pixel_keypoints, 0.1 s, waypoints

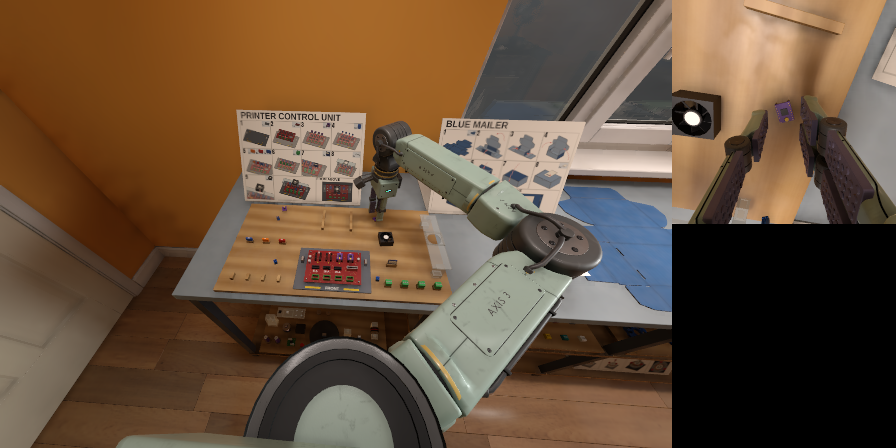R 133 -39 724, 0 67 74, -18 -73 66, 29. Base. Head 4 48. Camera 567, 0 -67 -74

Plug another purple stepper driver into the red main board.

R546435500539488500542473499 B500500500 E502500
